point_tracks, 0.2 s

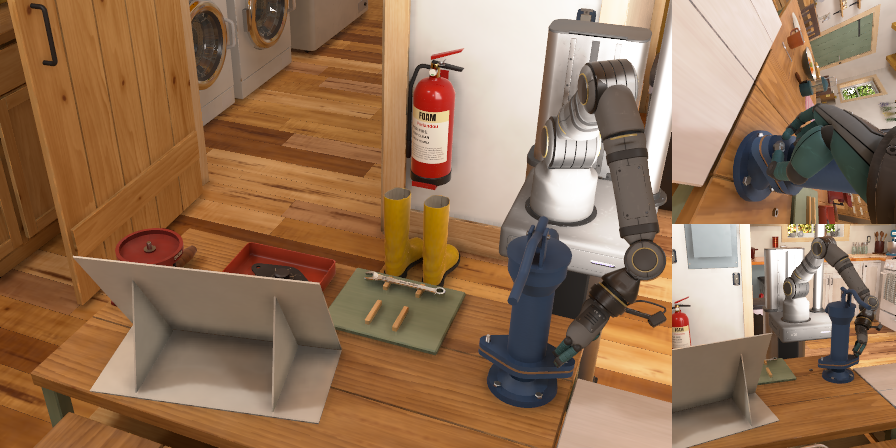R 385 231 1421, -29 67 68, -70 33 -63, 10, tips 13 22 91, 15 53 90, 6 38 54. Base. Camera 1035, -2 -85 -53
0: (596.8, 316.7, 1.340)
1: (565.8, 355.0, 1.431)
2: (556.5, 362.7, 1.412)
3: (0.013, 0.022, 0.091)
4: (0.015, 0.053, 0.090)
5: (0.006, 0.038, 0.054)
base: (0.000, 0.000, 0.000)

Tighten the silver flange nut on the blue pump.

0: (603.9, 310.7, 1.362)
1: (561.0, 354.1, 1.435)
2: (563.2, 365.1, 1.410)
3: (0.013, 0.024, 0.090)
5: (0.006, 0.038, 0.055)
